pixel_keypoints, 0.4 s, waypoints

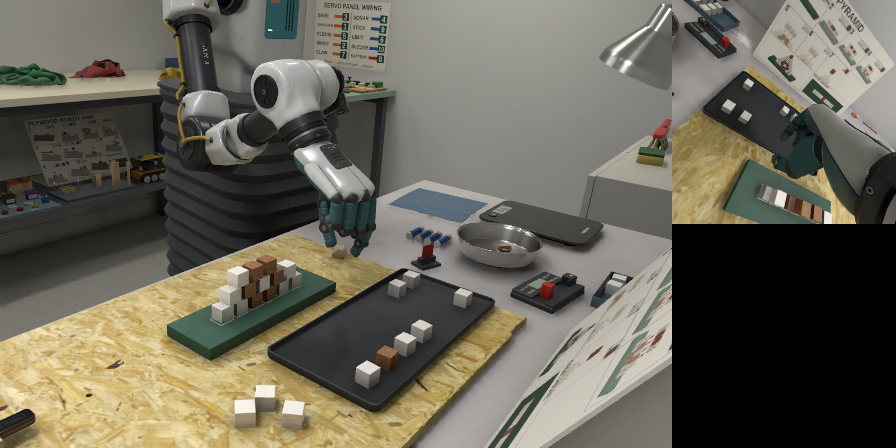R 11 25 777, -6 93 35, 79 26 -55, 14, tips 15 26 124, 15 67 126, 7 44 71, -10 41 65, -22 40 58. Base. Camera 399, 6 -94 -35

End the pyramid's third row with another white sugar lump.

R569438554553553548570561552t500500500i500500500m500500503r500500501l500500500 B500500500
